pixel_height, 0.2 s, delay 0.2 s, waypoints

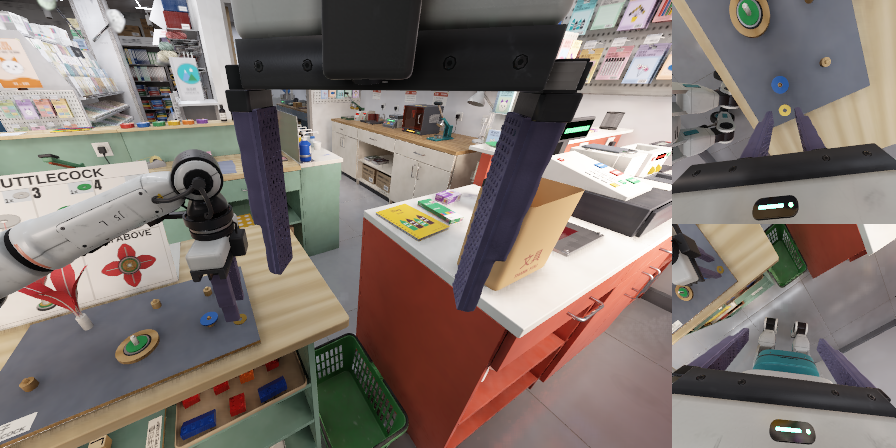R 22 122 144, 0 100 0, 96 0 -27, 128. L -196 373 338, 0 100 0, -17 0 99, 40. Base. Camera 431, 0 50 87, 100 0 0

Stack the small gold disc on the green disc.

R364268310 L235307046500500500494 B500500500
